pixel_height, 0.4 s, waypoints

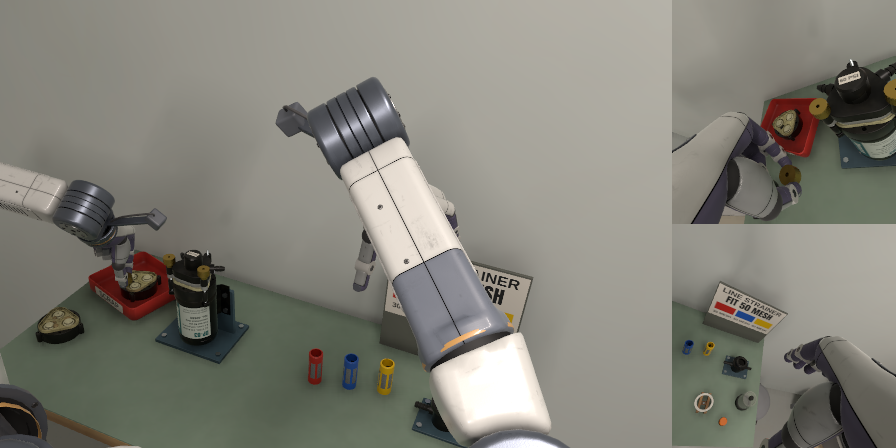R 91 402 592, 0 100 0, 67 0 74, 96, tips 15 -12 123, 21 106 124, 4 106 125, -13 107 122, -28 104 102. L -342 681 912, 1 100 -1, 7 -1 -100, 8, tips 15 -31 124, 16 -62 126, 7 -45 63, -10 -42 56, -22 -42 51. Camera 875, 3 52 86, 100 -6 0

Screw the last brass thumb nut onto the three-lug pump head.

R393259474 L154233264500405501492t501494498i500506498m500500500r500500500l501501501
